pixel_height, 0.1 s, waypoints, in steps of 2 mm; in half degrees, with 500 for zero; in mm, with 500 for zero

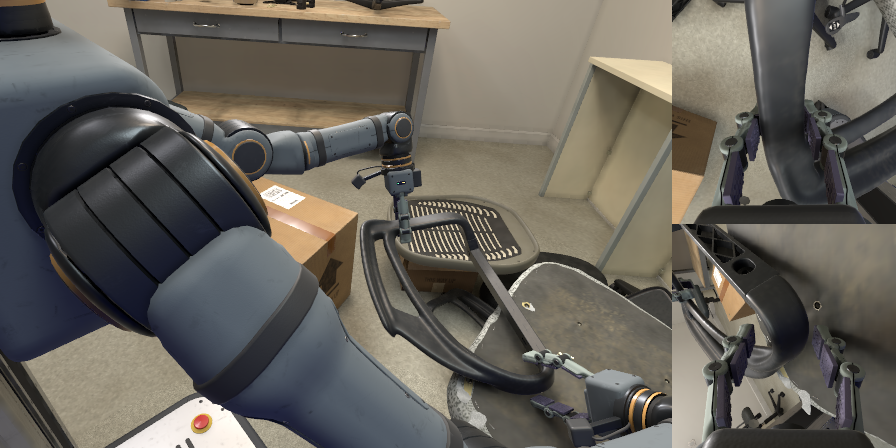R 351 545 375, -35 61 71, 21 79 -58, 60. L 177 514 717, 19 93 -31, 0 -31 -95, 37. Camera 1166, 3 57 82, 100 -5 0

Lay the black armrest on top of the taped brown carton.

R538379310500500499500 L402231326501500501491
